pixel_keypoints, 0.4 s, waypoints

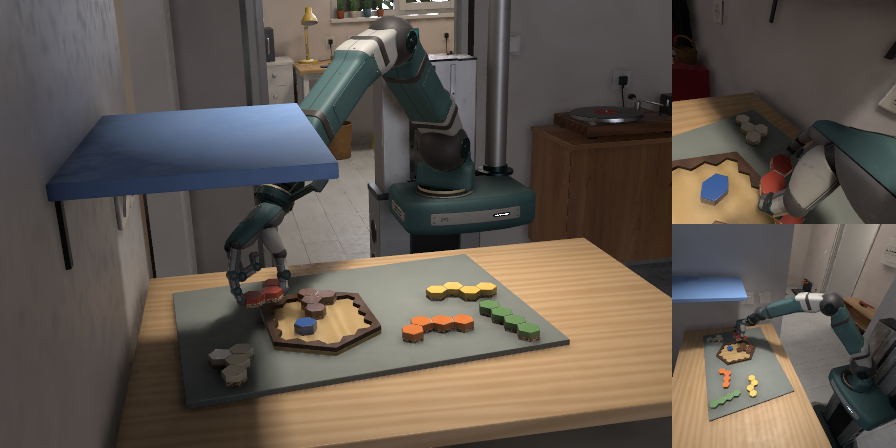R -116 104 1168, 22 98 -1, -86 19 -47, 38, tips 15 11 124, 15 83 125, 6 45 64. Base. Camera 531, -4 -95 -31

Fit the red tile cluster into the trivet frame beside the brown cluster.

R455499454486607461463620461t502525496i502475496m500500500 B500500500
